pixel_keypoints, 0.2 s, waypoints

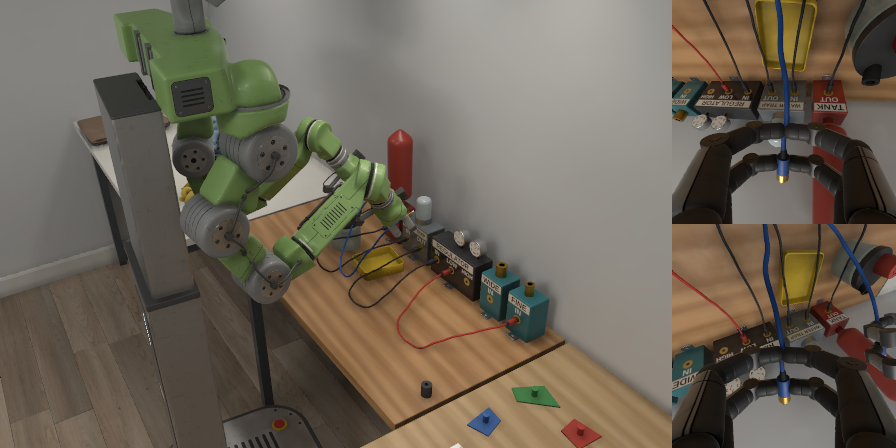R 159 -3 1657, 36 37 86, -44 -74 50, 0, tips 19 -7 131, 18 5 129, -18 10 129, -18 -12 129. L 111 -79 1790, 66 57 49, -36 -34 87, 0, tips 19 7 129, 18 -6 130, -18 -12 129, -18 11 128. Base. Camera 1061, -5 -86 -51

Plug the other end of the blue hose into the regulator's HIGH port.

R548468500565502499559490501t499522481i500469472m500469476r500532475 L511414500539453500542456500t500480484i500531472m500531475r500471476 B500500498
